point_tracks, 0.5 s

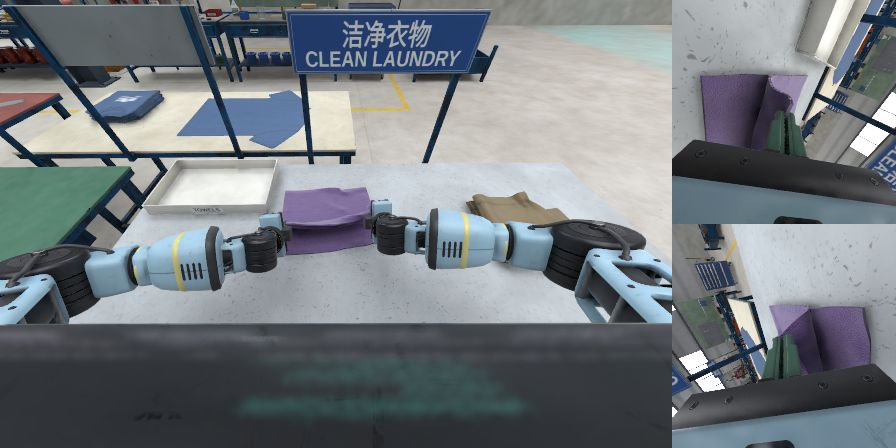R 119 -35 698, -3 -29 96, 6 95 29, 2. L -161 2 678, 0 -28 96, -9 -96 -27, 3. Base. Head 0 50. Camera 617, 0 -64 -77
0: (382.0, 222.9, 0.584)
1: (373.0, 208.3, 0.695)
2: (373.1, 215.2, 0.702)
10: (270.7, 236.9, 0.563)
11: (281.1, 220.0, 0.675)
12: (282.3, 227.2, 0.681)
base: (0.000, 0.000, 0.000)
head: (-0.002, 0.872)

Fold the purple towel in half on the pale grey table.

0: (382.2, 231.8, 0.590)
1: (373.0, 217.4, 0.703)
2: (373.2, 223.6, 0.708)
10: (270.7, 245.9, 0.569)
11: (281.3, 229.2, 0.683)
12: (282.4, 235.4, 0.688)
